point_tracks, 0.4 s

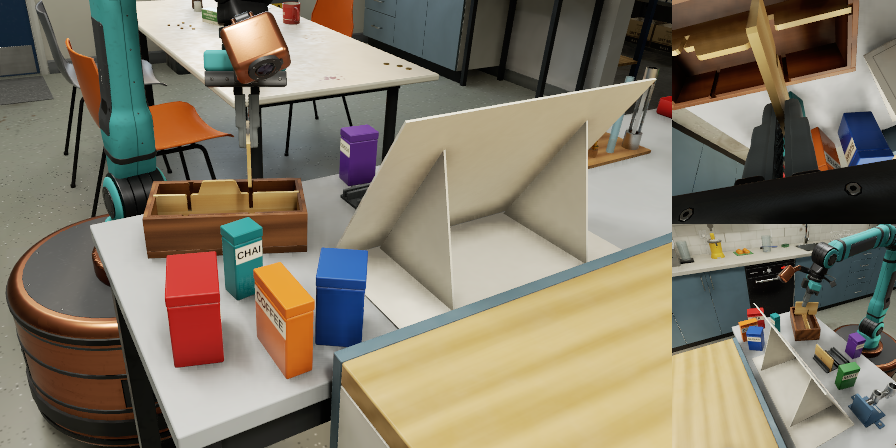R -125 -121 859, 1 98 19, 99 -3 14, 4. Base. Camera 1334, 3 -87 -49
0: (244.2, 51.0, 0.836)
1: (238.8, 138.4, 0.857)
2: (255.7, 138.2, 0.860)
base: (0.000, 0.000, 0.000)

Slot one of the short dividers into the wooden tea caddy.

0: (245.5, 72.5, 0.850)
1: (241.4, 158.0, 0.872)
2: (255.6, 157.7, 0.874)
